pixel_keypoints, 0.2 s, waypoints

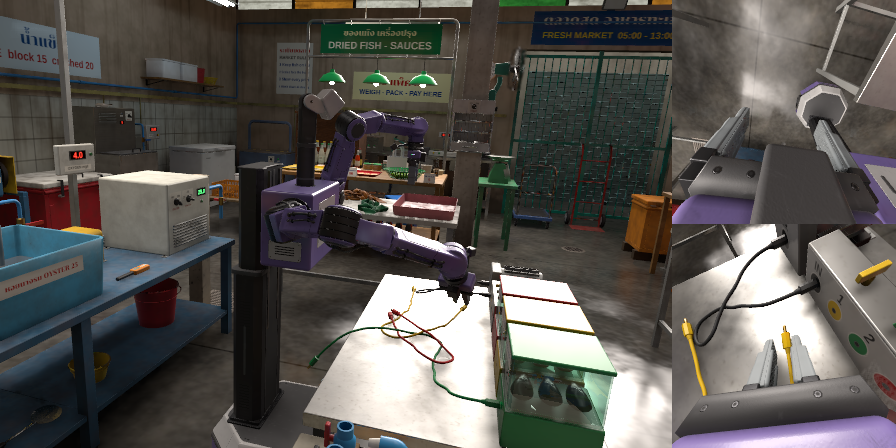R 374 221 1402, 32 61 72, 84 16 -51, 23. L 316 -181 1945, -5 97 22, -25 21 -95, 94. Base. Camera 1357, 5 -97 -22

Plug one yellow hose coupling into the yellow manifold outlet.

R619586509618615508632620508 L577389500 B500500500
